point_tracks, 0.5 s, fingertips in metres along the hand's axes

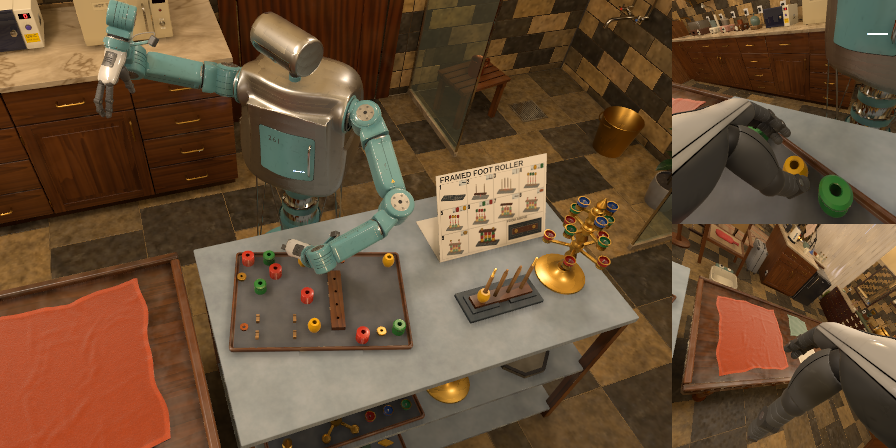R -591 -335 1533, -7 66 75, -35 69 -64, 96, tips 15 -12 123, 21 106 124, 4 106 125. L -104 89 1788, 14 20 97, 93 32 -20, 58, tips 15 -10 124, 24 -83 126, 6 -83 125. Base. Camera 2281, 7 -66 -75
0: (108.1, 61.7, 1.443)
1: (130.7, 88.8, 1.570)
2: (105.5, 112.1, 1.496)
3 thumb: (0.015, -0.012, 0.123)
4 index: (0.021, 0.106, 0.124)
5 middle: (0.004, 0.106, 0.125)
10: (294.6, 245.0, 1.672)
11: (313.6, 255.1, 1.780)
12: (291.3, 247.0, 1.796)
13 thumb: (0.015, -0.010, 0.124)
14 index: (0.024, -0.083, 0.126)
15 middle: (0.006, -0.083, 0.125)
base: (0.000, 0.000, 0.000)

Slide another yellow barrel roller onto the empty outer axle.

0: (108.2, 61.6, 1.443)
1: (130.8, 88.7, 1.570)
2: (105.6, 112.0, 1.496)
10: (294.4, 245.9, 1.676)
11: (312.5, 255.7, 1.785)
12: (292.0, 248.3, 1.799)
13 thumb: (0.015, -0.015, 0.124)
14 index: (0.024, -0.080, 0.126)
15 middle: (0.006, -0.079, 0.125)
